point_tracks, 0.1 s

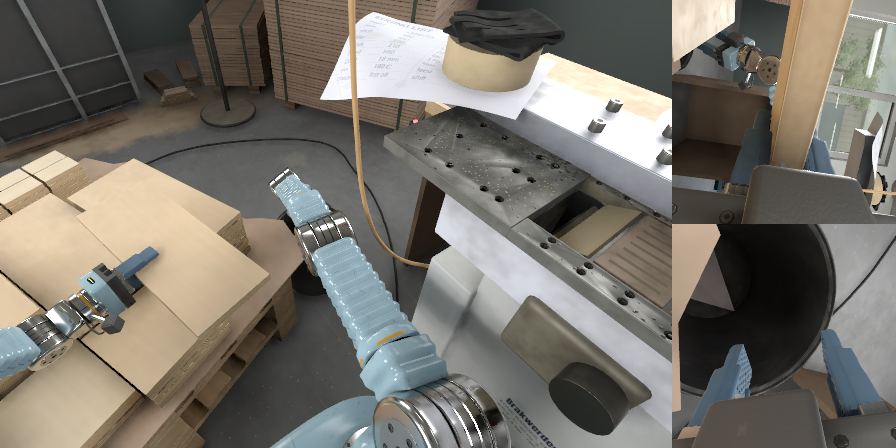R -86 -38 1135, 18 27 95, 19 -95 23, 60. L -378 72 747, 59 -59 55, 1 -68 -74, 22. Camera 871, 0 -69 -73
0: (296.9, 198.1, 1.021)
1: (304.7, 222.9, 1.125)
2: (310.1, 198.8, 1.144)
10: (96.1, 298.7, 0.681)
11: (147.9, 251.5, 0.732)
12: (155.3, 263.9, 0.763)

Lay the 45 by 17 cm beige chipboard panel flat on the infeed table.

0: (296.9, 198.1, 1.021)
1: (304.7, 222.8, 1.125)
2: (310.0, 198.8, 1.144)
10: (84.3, 296.0, 0.631)
11: (146.1, 251.8, 0.683)
12: (150.1, 258.1, 0.698)
